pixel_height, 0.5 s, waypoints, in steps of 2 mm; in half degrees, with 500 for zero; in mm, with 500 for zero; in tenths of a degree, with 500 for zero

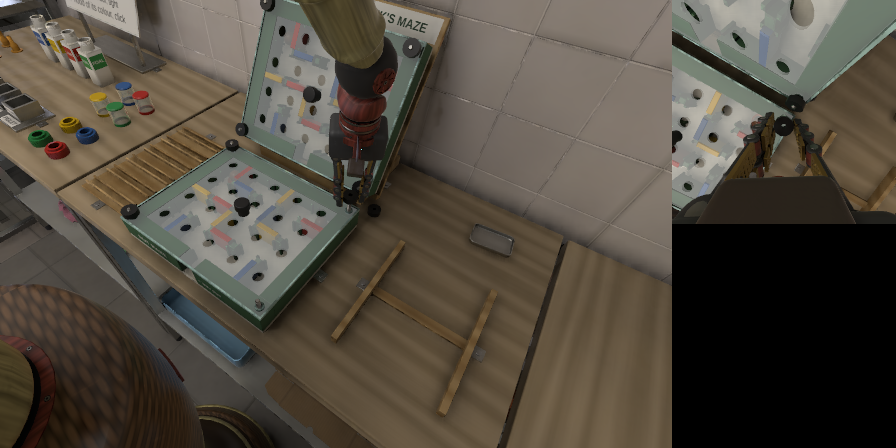R 53 480 496, 1 99 16, 100 -1 -4, 30. Base. Camera 1453, 4 76 65, 100 -5 0

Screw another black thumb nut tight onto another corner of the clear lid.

R351193484500500500494 B500500500
